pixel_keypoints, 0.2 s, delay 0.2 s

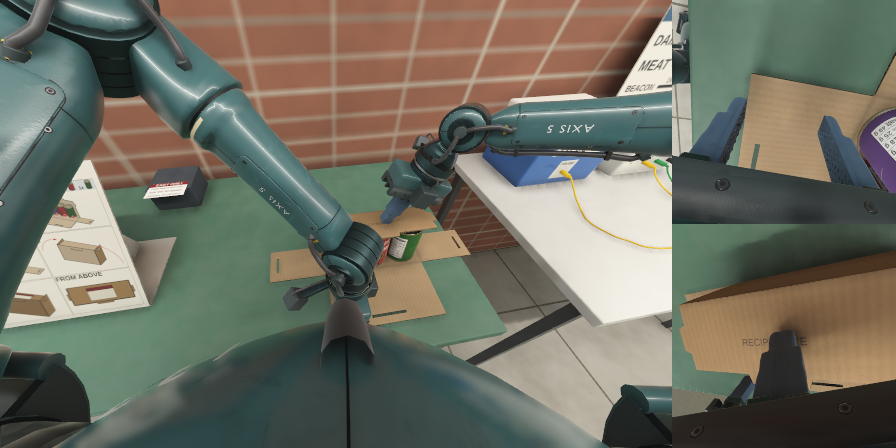R 107 -15 482, -39 60 70, 91 14 39, 0. L 17 160 449, -2 60 80, -15 -79 59, 65. Base. Head 2 48. Camera 1286, 0 -67 -74

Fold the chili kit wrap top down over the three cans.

R585427547544493520554496525 L512584501 B500500500 E499500
